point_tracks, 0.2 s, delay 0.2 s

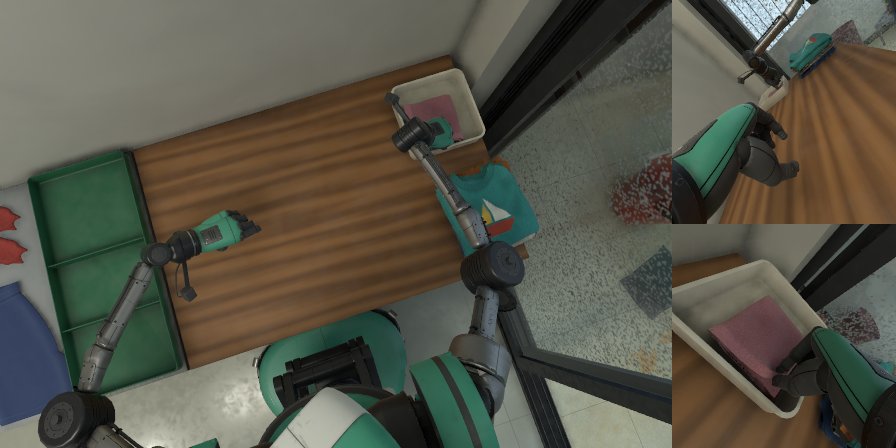R 237 -218 1183, -3 20 98, 87 -49 12, 0, tips 15 36 126, 16 53 126, 7 44 65, -10 42 57, -22 41 52. L -209 23 1081, 35 -6 94, -85 40 34, 21, tips 15 -21 125, 15 -72 125, 6 -43 75, -10 -40 66, -22 -39 60. Base. Camera 1164, 0 -17 -99
0: (437.3, 120.4, 1.065)
1: (422.5, 141.3, 1.182)
2: (429.0, 137.8, 1.184)
3: (0.015, 0.036, 0.126)
4: (0.016, 0.053, 0.126)
5: (0.007, 0.044, 0.065)
6: (-0.010, 0.042, 0.057)
7: (-0.022, 0.041, 0.052)
10: (217.3, 237.2, 0.969)
11: (240.4, 236.3, 1.088)
12: (254.0, 229.4, 1.074)
13: (0.015, -0.021, 0.125)
14: (0.015, -0.072, 0.125)
15: (0.006, -0.043, 0.075)
16: (-0.010, -0.040, 0.066)
17: (-0.022, -0.039, 0.060)
base: (0.000, 0.000, 0.000)

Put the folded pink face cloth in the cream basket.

0: (440.9, 115.9, 1.068)
1: (425.8, 137.5, 1.184)
2: (432.3, 133.7, 1.187)
3: (0.016, 0.050, 0.122)
4: (0.018, 0.042, 0.123)
5: (0.007, 0.045, 0.065)
6: (-0.011, 0.042, 0.057)
7: (-0.021, 0.041, 0.052)
10: (217.4, 237.2, 0.969)
11: (240.3, 236.3, 1.088)
12: (254.1, 229.3, 1.074)
17: (-0.021, -0.039, 0.059)
